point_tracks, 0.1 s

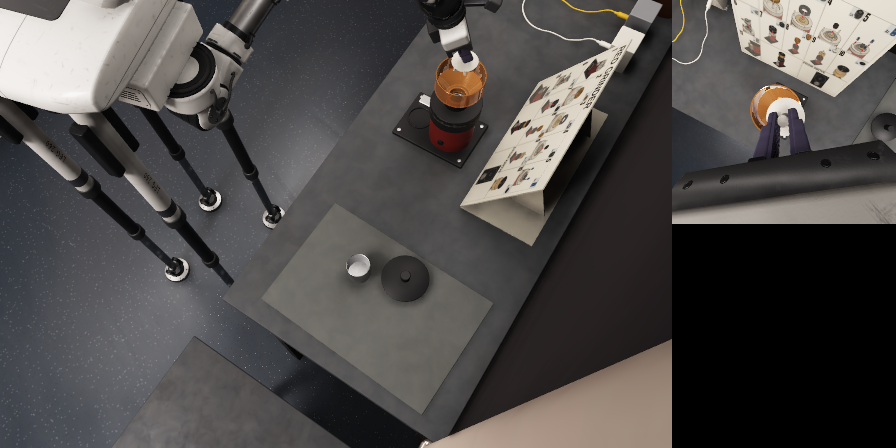R 258 -341 1155, 44 31 84, 9 92 -38, 13. Base. Camera 1324, -8 -38 -92
0: (448.0, 14.2, 1.054)
1: (463.5, 44.6, 1.161)
2: (466.3, 57.9, 1.148)
base: (0.000, 0.000, 0.000)

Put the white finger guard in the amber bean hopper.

0: (446.7, 15.8, 1.089)
1: (462.2, 46.9, 1.194)
2: (464.3, 54.7, 1.186)
